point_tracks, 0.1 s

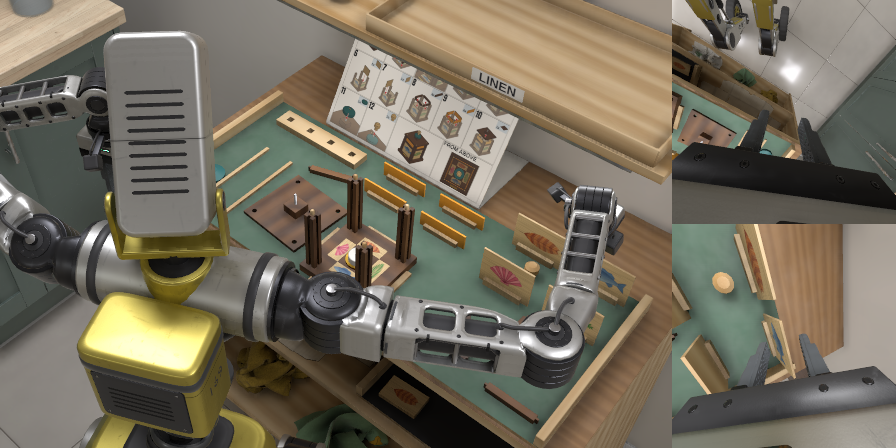R 463 50 1491, 29 37 88, 59 -80 15, 42. L -371 -65 1470, 0 69 73, -93 -26 25, 42. Base. Camera 1235, 0 -69 -73
0: (593.6, 225.9, 1.385)
1: (585.2, 264.9, 1.486)
2: (604.1, 236.9, 1.495)
10: (110.5, 133.9, 1.383)
11: (108.6, 181.8, 1.477)
12: (139.1, 190.6, 1.462)
base: (0.000, 0.000, 0.000)

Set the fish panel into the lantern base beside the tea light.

0: (597.7, 223.0, 1.390)
1: (586.1, 265.7, 1.488)
2: (604.9, 238.9, 1.501)
10: (110.3, 134.0, 1.383)
11: (108.4, 181.8, 1.477)
12: (138.9, 190.7, 1.462)
